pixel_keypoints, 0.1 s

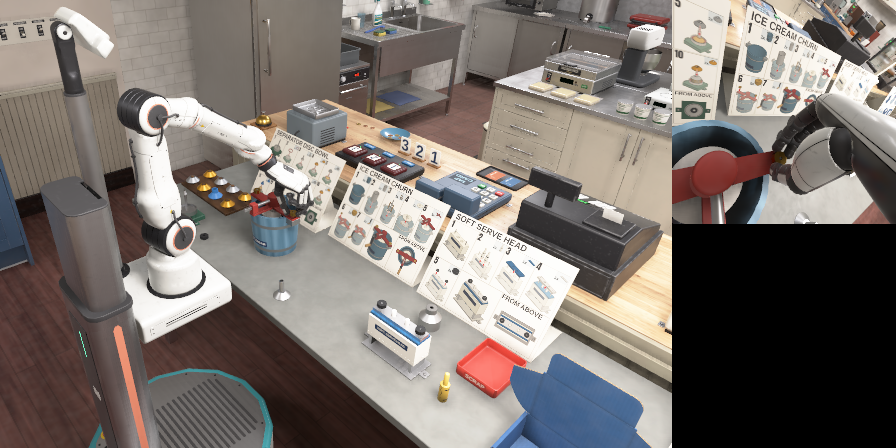R -146 -47 1840, -4 85 53, 100 0 7, 16, tips 22 46 177, 33 84 178, 9 84 177, -14 57 92, -30 56 82. Base. Camera 1133, 4 -85 -53

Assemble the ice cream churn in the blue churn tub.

R456431500454477501460478499t502525492i498488495m499491496r500500496l501501496 B500500500
